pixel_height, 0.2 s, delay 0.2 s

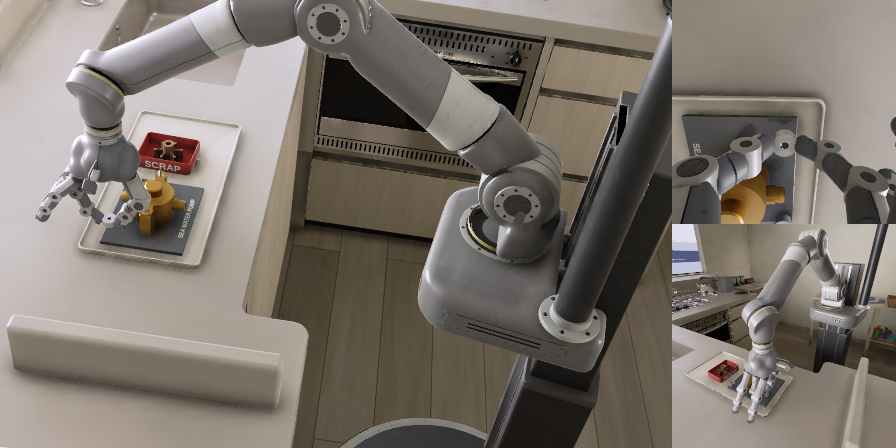R -279 1083 1207, 0 100 0, -99 0 14, 18, tips 0 -21 174, 30 109 168, 0 20 177, -30 110 168. Camera 1150, 7 66 75, 99 -11 0

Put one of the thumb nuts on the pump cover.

R114201092500410500485t500531485i500488507m500455473r500489506
